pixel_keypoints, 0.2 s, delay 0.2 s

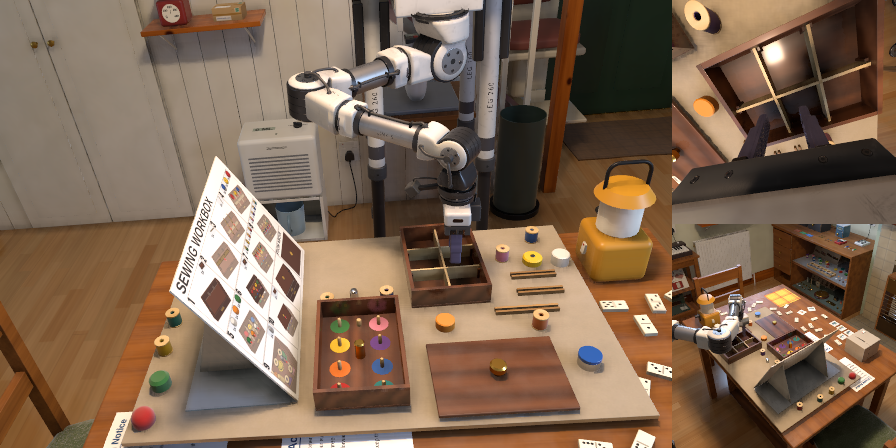R 239 51 1125, 9 83 56, 12 -56 82, 42. Base. Camera 789, -9 -82 -56

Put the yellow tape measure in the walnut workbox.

R667447510657537513668511507
